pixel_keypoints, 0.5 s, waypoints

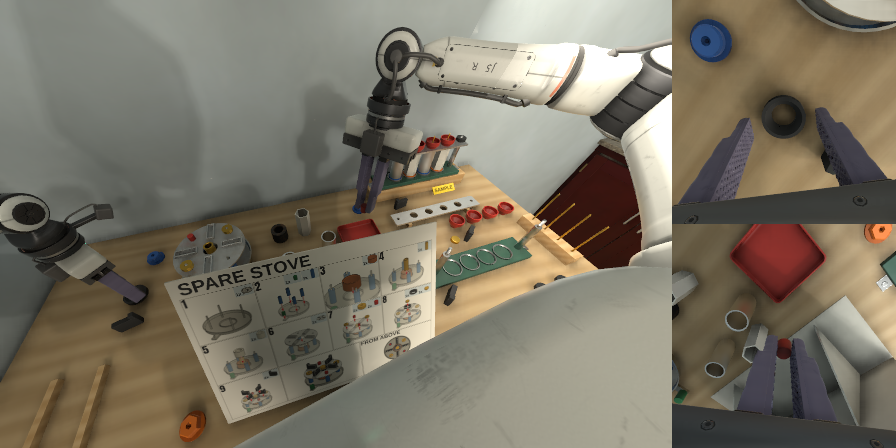R 64 -43 487, -11 78 62, 82 42 -38, 15. L -498 154 534, 0 66 75, 89 35 -31, 66. Base. Head -24 49. Camera 1368, 0 -66 -75

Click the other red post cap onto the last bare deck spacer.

R439414531438484525444490534 L250555500 B500500500
